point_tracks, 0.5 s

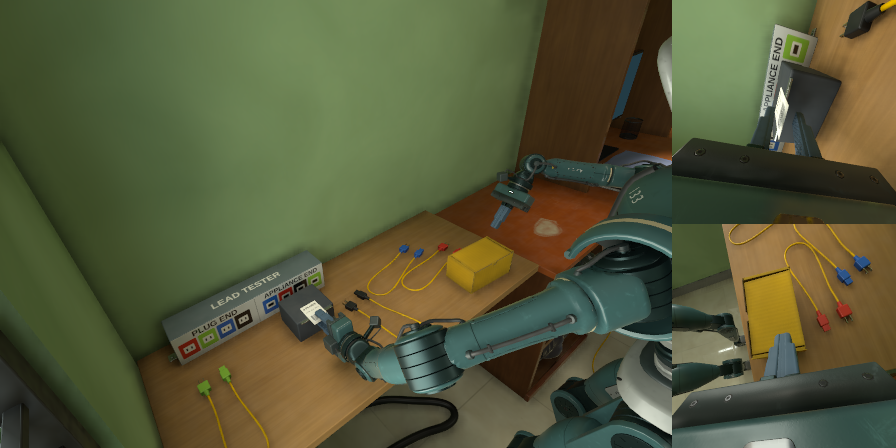R 500 1 1149, -45 87 19, -52 -43 74, 0. L -39 254 983, -57 -28 77, 17 88 45, 26. Base. Camera 814, -9 -84 -54
0: (515.6, 189.4, 1.126)
1: (497.5, 224.9, 1.141)
2: (492.1, 222.1, 1.156)
10: (347.2, 341.7, 0.890)
11: (322.1, 324.4, 0.993)
12: (318.8, 311.2, 0.973)
base: (0.000, 0.000, 0.000)

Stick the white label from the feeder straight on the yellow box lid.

0: (515.6, 189.4, 1.127)
1: (497.5, 224.9, 1.141)
2: (492.0, 222.1, 1.156)
10: (346.4, 340.7, 0.893)
11: (320.5, 319.9, 0.990)
12: (319.1, 314.2, 0.981)
